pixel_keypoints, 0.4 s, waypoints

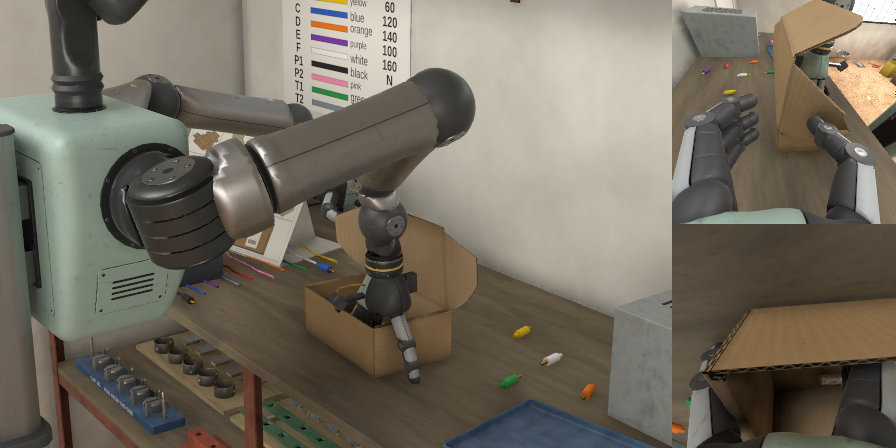R 82 212 1760, 4 94 35, -51 -28 81, 126, tips 0 -76 144, 23 74 146, 0 73 147, -23 74 146. L 53 -5 1953, 39 58 -72, -91 13 -39, 56, tips 0 36 144, 23 -38 147, 0 -37 147, -23 -37 146. Base. Camera 1591, -1 -96 -30

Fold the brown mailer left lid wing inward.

R547600502573725502527681498t500503501i500483505m500500501r500499500 L505448481509509479551500481t500506500i500500500m500500500r500500500 B500500500
